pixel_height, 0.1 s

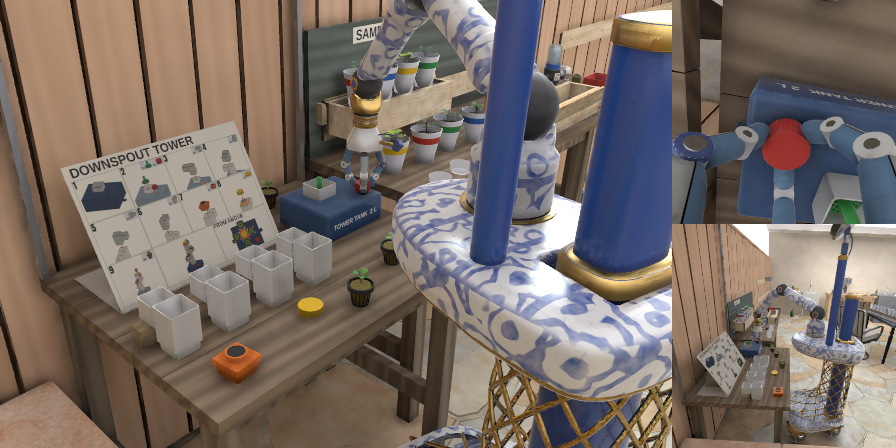R 70 610 1454, -1 100 -1, -88 -2 -47, 30, tips 0 -21 145, 21 12 146, -20 11 146. Base. Camera 710, 0 45 90, 100 0 0

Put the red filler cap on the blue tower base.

R362184096499558500485t500523488i468483479m529482480 B500500500
